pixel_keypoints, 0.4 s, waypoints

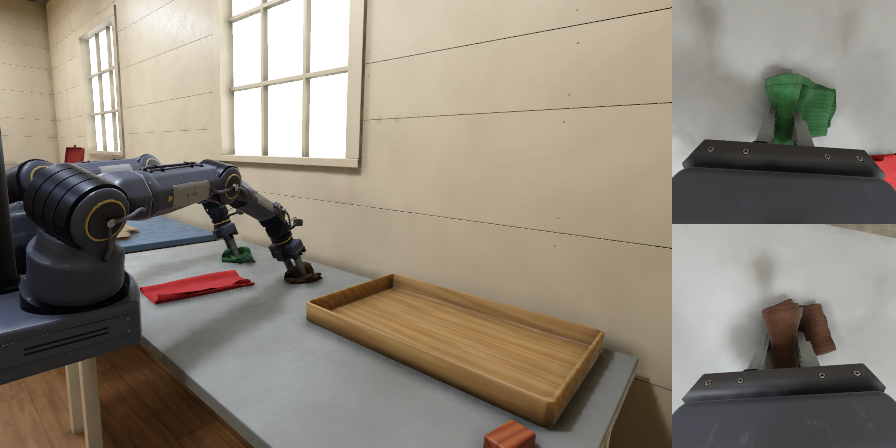R -126 162 1312, 33 85 40, 80 -4 -59, 34. L -394 115 1534, 31 93 21, 59 -2 -81, 21. Base. Camera 1208, 3 -99 -17

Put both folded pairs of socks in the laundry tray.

R450527497460573493466573502 L388501495401544499398544492 B500500500
